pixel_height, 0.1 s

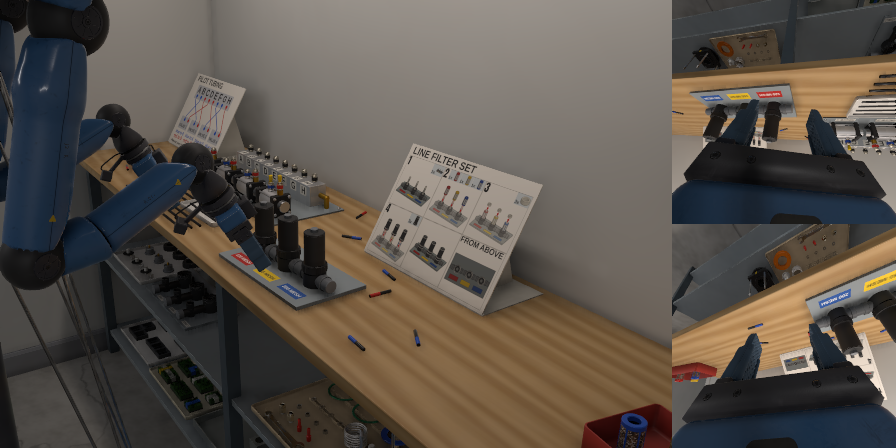R -149 543 1269, 47 87 16, -32 -1 95, 68. L -388 541 1603, 49 86 13, -25 0 97, 68. Base. Camera 711, 0 35 94, 100 0 0

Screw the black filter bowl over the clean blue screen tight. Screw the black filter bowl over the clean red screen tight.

R248259166503471492500 L158199168503465493500 B500500500
